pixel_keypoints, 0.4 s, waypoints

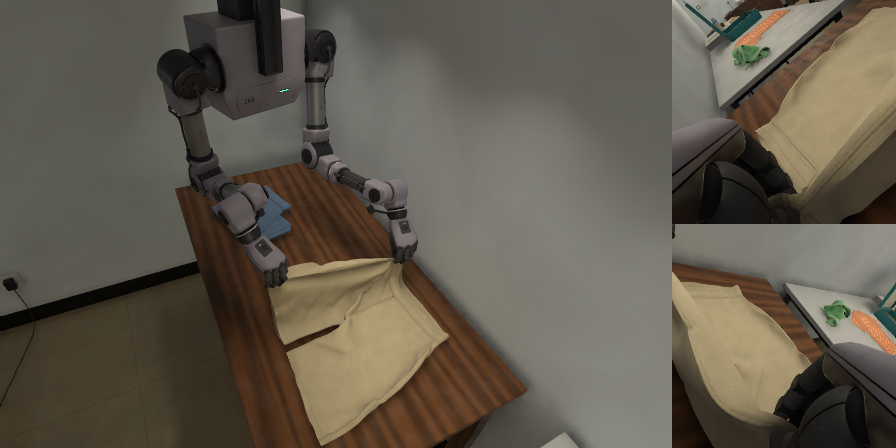R -171 148 1082, -4 77 64, 84 38 -40, 0, tips 15 45 121, 21 58 125, 5 61 125, -12 55 122, -30 56 109. L 198 112 1288, -4 77 64, -36 -61 71, 0, tips 16 -44 122, 21 -58 125, 5 -58 125, -11 -53 122, -30 -54 110. Base. Camera 1015, 4 -77 -64

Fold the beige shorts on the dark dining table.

R436526484436571485442577484t504524487i499484494m500491497r500500500l500500500 L565507492558545493561551492t503476487i499518493m500507497r500500500l500500500 B500500500
